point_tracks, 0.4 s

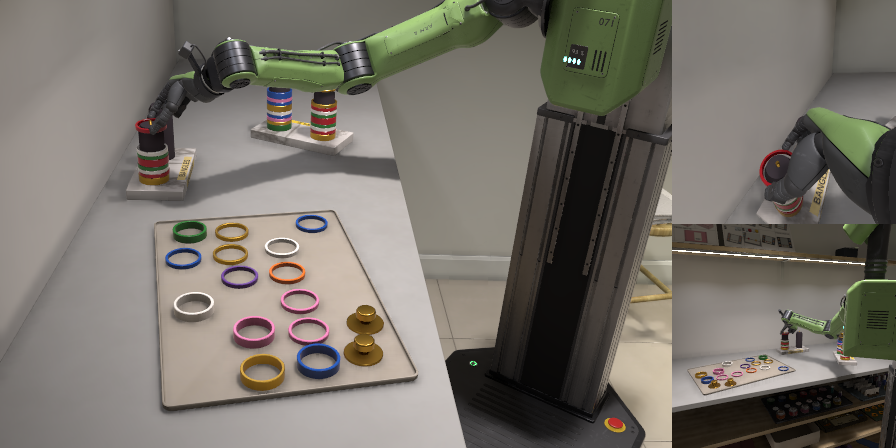R -352 -202 1420, -68 72 16, -28 -46 84, 40, tips 15 4 125, 15 74 125, 6 44 71, -10 41 63. Base. Camera 1450, 5 -88 -47
0: (193.0, 72.0, 1.400)
1: (154.0, 124.0, 1.395)
2: (151.6, 113.4, 1.445)
3: (0.015, 0.004, 0.125)
4: (0.015, 0.074, 0.125)
5: (0.006, 0.044, 0.071)
6: (-0.010, 0.041, 0.063)
base: (0.000, 0.000, 0.000)

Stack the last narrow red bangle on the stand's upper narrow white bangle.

0: (193.6, 89.0, 1.420)
1: (155.7, 140.4, 1.413)
2: (152.1, 130.1, 1.459)
3: (0.016, 0.007, 0.125)
4: (0.015, 0.072, 0.125)
